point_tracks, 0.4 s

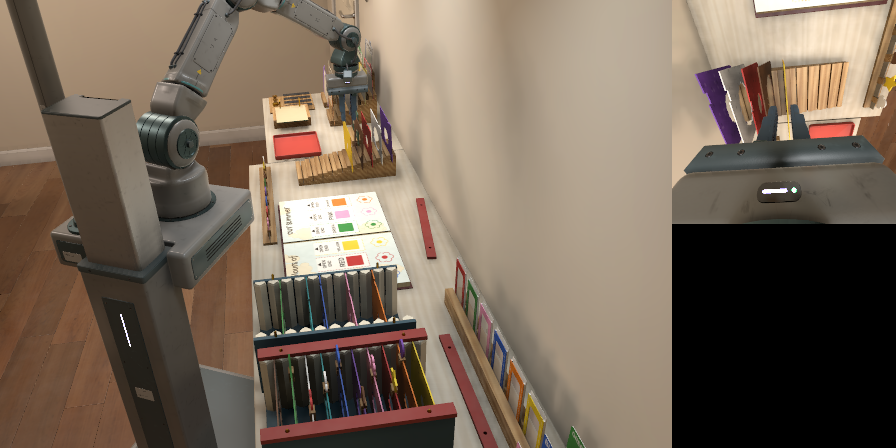R 35 -309 1777, 6 85 52, -99 12 -8, 18. Base. Camera 847, -5 -85 -52
0: (345.4, 74.0, 1.715)
1: (354.0, 114.3, 1.778)
2: (340.8, 115.7, 1.775)
base: (0.000, 0.000, 0.000)

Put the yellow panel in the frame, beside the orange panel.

0: (344.2, 75.5, 1.736)
1: (352.8, 115.3, 1.800)
2: (339.8, 116.6, 1.797)
